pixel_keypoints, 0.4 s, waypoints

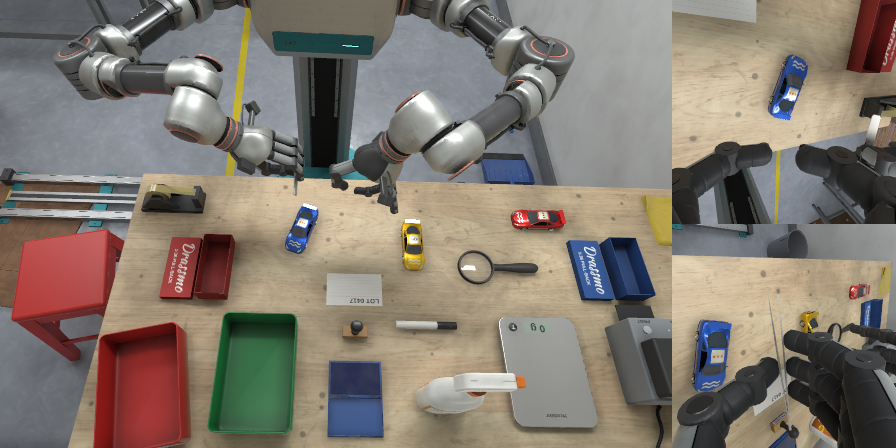R -87 -116 869, 68 29 67, 73 -30 -61, 3, tips 0 -12 145, 23 9 146, 0 9 146, -23 9 147. L 27 -68 849, -47 41 78, -88 -23 -41, 16, tips 0 17 129, 23 -102 129, 0 -16 131, -23 -103 129. Base. Camera 921, 3 -47 -88

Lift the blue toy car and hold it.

R353361454406401457410397461t500501500i500500500m500499500r500499500 L528384460512440487531441471t500500500i500500500m500500500r500500500 B500500500
